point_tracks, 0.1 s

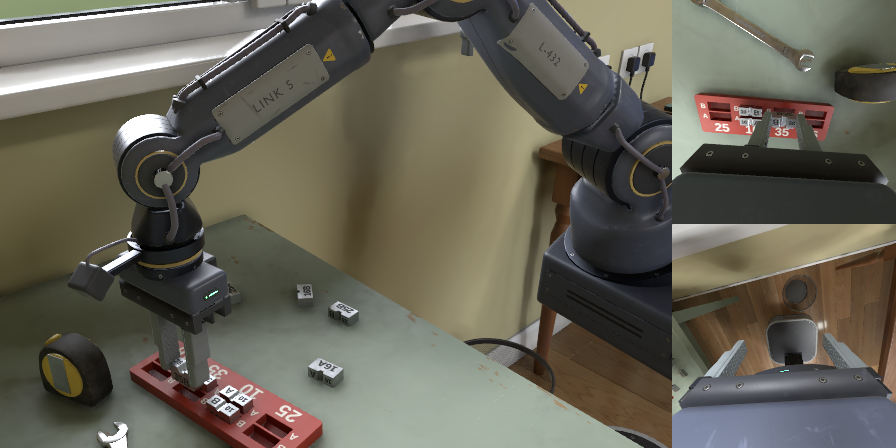R 272 -311 1111, 1 90 45, 84 -25 48, 110. L -157 145 662, 1 90 44, -79 -27 55, 34. Camera 474, -1 -89 -45
0: (499.6, -31.3, 1.058)
1: (464.4, 47.4, 1.080)
2: (518.9, 38.9, 1.142)
10: (168.1, 262.2, 0.609)
11: (165.3, 353.7, 0.676)
12: (200.1, 374.1, 0.647)

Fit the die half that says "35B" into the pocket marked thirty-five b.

0: (499.7, -31.3, 1.057)
1: (464.3, 47.4, 1.080)
2: (518.8, 38.9, 1.142)
10: (168.4, 265.0, 0.610)
11: (168.6, 357.8, 0.675)
12: (196.9, 374.4, 0.651)
